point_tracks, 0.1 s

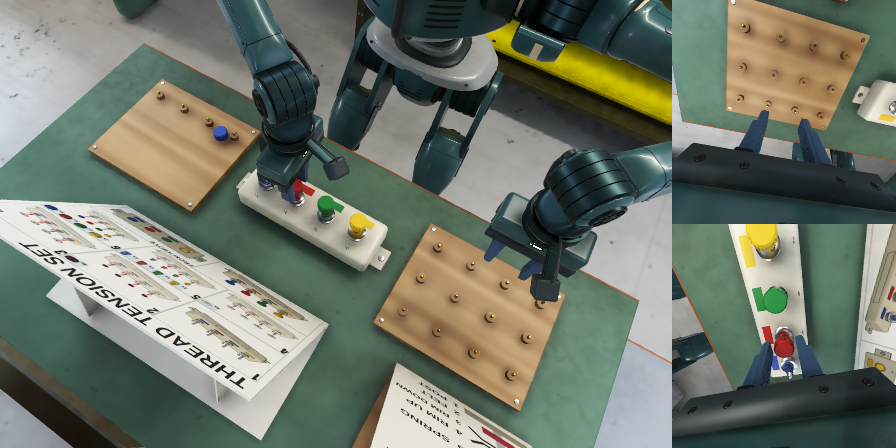R -66 -63 705, -3 44 90, -46 79 -40, 33. L 246 54 622, -3 43 90, -85 -48 20, 42. Base. Camera 706, 3 -44 -90
0: (289.0, 138.2, 0.597)
1: (302.0, 171.5, 0.716)
2: (285.6, 196.3, 0.694)
10: (547.4, 225.0, 0.514)
11: (487.7, 250.0, 0.629)
12: (528.7, 271.9, 0.616)
base: (0.000, 0.000, 0.000)

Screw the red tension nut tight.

0: (288.4, 138.2, 0.598)
1: (294.6, 168.0, 0.719)
2: (292.3, 199.9, 0.693)
10: (547.1, 225.0, 0.514)
11: (487.5, 249.9, 0.629)
12: (528.5, 271.8, 0.616)
